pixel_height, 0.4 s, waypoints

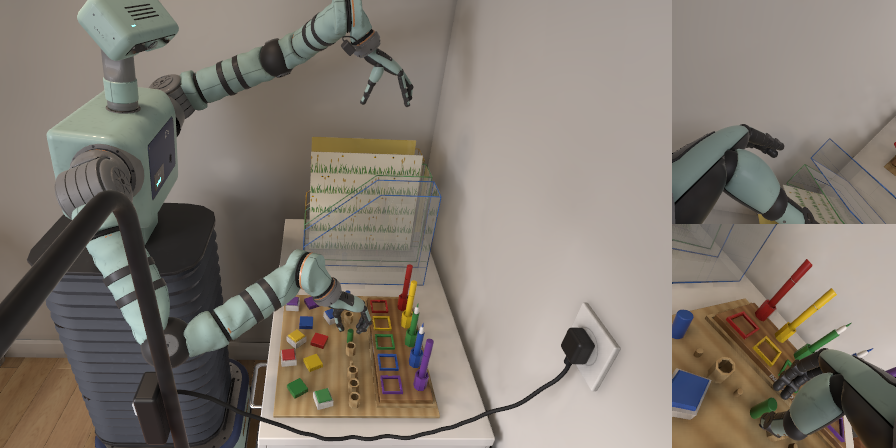R 70 745 730, 4 100 0, 100 -4 3, 26, tips 13 20 105, 20 58 106, 5 58 106. L 128 310 1006, 0 100 0, -100 0 -3, 81, tips 13 10 103, 18 -89 104, 3 -90 105. Camera 799, 3 54 84, 100 -5 0

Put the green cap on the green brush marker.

R349332038499500499482t500509500i500491500m500490500 L385100490500501500500
